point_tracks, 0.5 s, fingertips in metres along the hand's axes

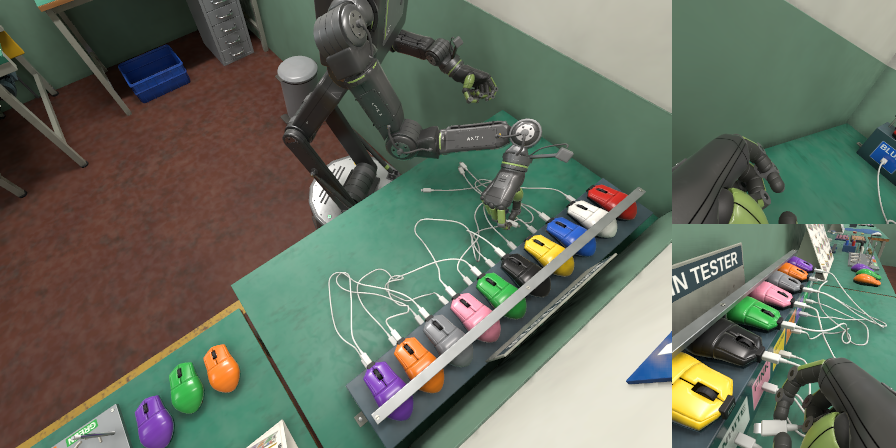R 440 1 836, 36 78 52, -81 53 -25, 2, tips 16 33 107, 25 56 110, 7 45 63, -10 43 56, -22 41 51. L 476 -392 1062, 18 98 -1, -98 18 -4, 9, tips 18 -29 107, 17 -64 108, 6 -43 74, -10 -41 66, -22 -39 59. Base. Camera 855, -5 -48 -87
0: (502.9, 183.8, 0.773)
1: (510.0, 220.9, 0.838)
2: (504.2, 225.5, 0.833)
3 thumb: (0.016, 0.033, 0.107)
4 index: (0.025, 0.056, 0.110)
5 middle: (0.007, 0.045, 0.063)
6 ring: (-0.010, 0.043, 0.056)
7 little: (-0.022, 0.041, 0.051)
10: (474.5, 66.3, 1.063)
11: (477.0, 103.2, 1.061)
12: (485.7, 101.7, 1.062)
13 thumb: (0.018, -0.029, 0.107)
14 index: (0.017, -0.064, 0.108)
15 middle: (0.006, -0.043, 0.074)
16 ring: (-0.010, -0.041, 0.066)
17 little: (-0.022, -0.039, 0.059)
base: (0.000, 0.000, 0.000)

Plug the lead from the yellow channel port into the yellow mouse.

0: (504.2, 185.1, 0.772)
1: (511.0, 222.4, 0.837)
2: (505.7, 226.6, 0.832)
3 thumb: (0.017, 0.037, 0.105)
4 index: (0.021, 0.048, 0.105)
5 middle: (0.007, 0.044, 0.065)
6 ring: (-0.010, 0.042, 0.058)
7 little: (-0.022, 0.041, 0.052)
13 thumb: (0.017, -0.030, 0.107)
